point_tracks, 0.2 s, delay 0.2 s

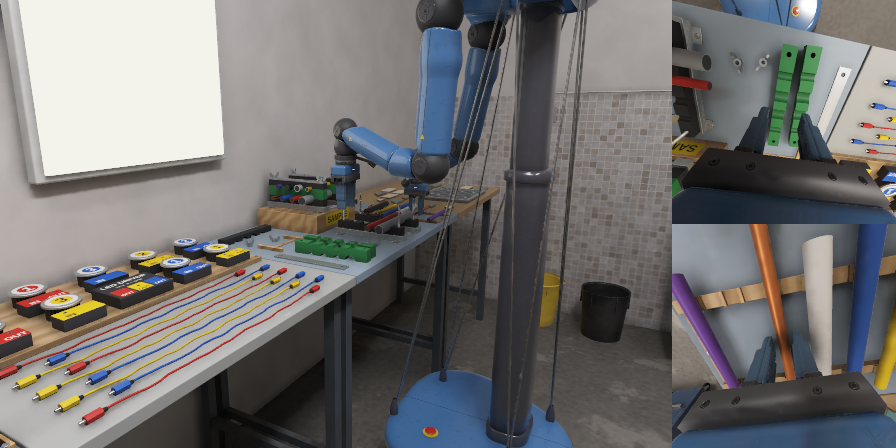R 336 -51 2050, 1 97 24, -86 -11 50, 27. L 31 -62 1518, 1 97 23, -52 20 -83, 42. Base. Camera 456, -1 -97 -23
0: (416.0, 182.3, 2.021)
1: (420.5, 211.3, 2.038)
2: (410.0, 210.2, 2.061)
10: (344.8, 164.2, 1.491)
11: (339.9, 204.6, 1.493)
12: (349.9, 201.3, 1.544)
base: (0.000, 0.000, 0.000)

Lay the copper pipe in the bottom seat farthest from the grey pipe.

0: (416.0, 182.4, 2.022)
1: (417.4, 211.1, 2.045)
2: (412.9, 210.6, 2.055)
10: (344.9, 164.2, 1.490)
11: (339.9, 204.6, 1.493)
12: (349.9, 201.3, 1.544)
